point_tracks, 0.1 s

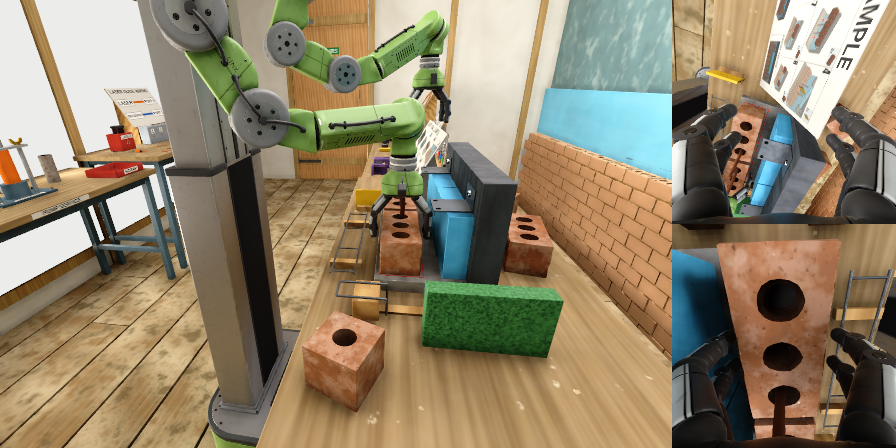R 154 14 782, 3 92 38, -99 -4 17, 106, tips 18 -61 146, 18 60 147, -18 61 147, -18 -61 147. L 291 -340 1052, 4 92 40, 99 -9 11, 106, tips 18 61 146, 18 -61 147, -18 -61 147, -18 61 147. Base. Camera 1167, -3 -92 -40
0: (401.2, 180.6, 0.736)
1: (425.6, 230.1, 0.771)
2: (372.5, 227.9, 0.792)
3: (0.018, -0.061, 0.146)
4: (0.018, 0.060, 0.147)
5: (-0.018, 0.061, 0.147)
6: (-0.018, -0.061, 0.147)
10: (427.5, 77.7, 1.004)
11: (443.0, 117.2, 1.059)
12: (405.9, 119.2, 1.045)
13: (0.018, 0.061, 0.146)
14: (0.018, -0.061, 0.147)
15: (-0.018, -0.061, 0.147)
16: (-0.018, 0.061, 0.147)
base: (0.000, 0.000, 0.000)

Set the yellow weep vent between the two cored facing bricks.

0: (400.2, 179.6, 0.735)
1: (425.4, 228.8, 0.770)
2: (371.9, 227.4, 0.791)
4: (0.018, 0.061, 0.147)
10: (427.6, 77.6, 1.004)
11: (443.2, 117.1, 1.059)
12: (405.9, 119.1, 1.045)
